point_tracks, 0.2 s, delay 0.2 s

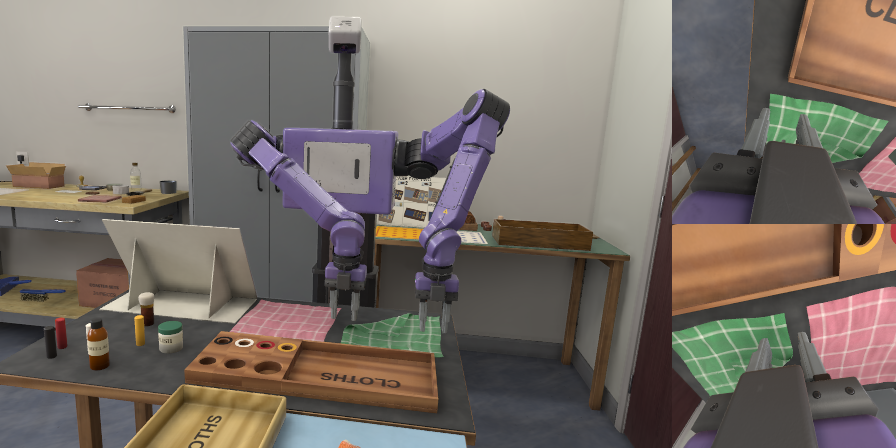R 21 220 1162, -4 98 21, -99 -7 15, 40. L 230 240 1114, -3 98 21, -99 -5 11, 40. Base. Camera 533, 3 -98 -20
0: (345.4, 265.8, 1.137)
1: (355.4, 313.6, 1.158)
2: (331.4, 311.1, 1.167)
10: (436.1, 276.1, 1.089)
11: (419.6, 323.5, 1.118)
12: (445.3, 325.5, 1.111)
base: (0.000, 0.000, 0.000)

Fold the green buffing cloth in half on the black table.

0: (353.8, 278.6, 1.135)
1: (363.8, 326.3, 1.155)
2: (339.7, 323.9, 1.164)
10: (437.2, 286.2, 1.102)
11: (420.9, 332.9, 1.130)
12: (446.3, 334.8, 1.123)
